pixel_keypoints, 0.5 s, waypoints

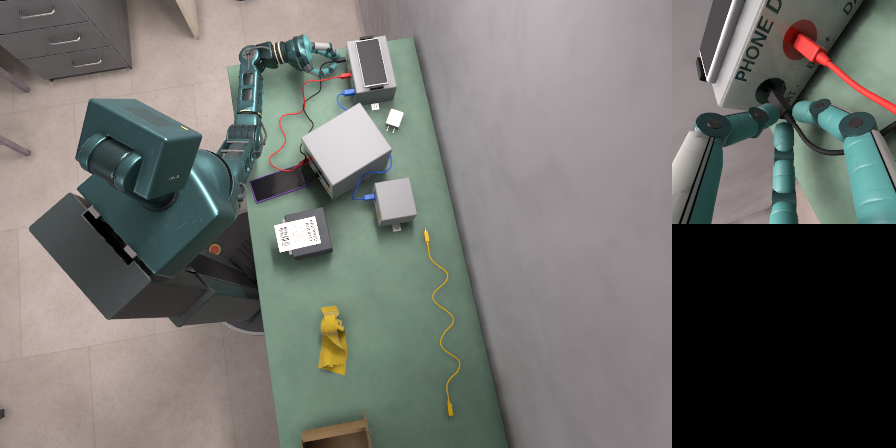R -8 -500 1332, 85 -4 52, -49 25 83, 12, tips 0 -14 153, 16 9 153, -9 5 152. Base. Camera 1253, 0 -19 -98

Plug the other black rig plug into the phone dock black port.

R461243501498250504495255497t500505497i491495496m509496496 B500500500
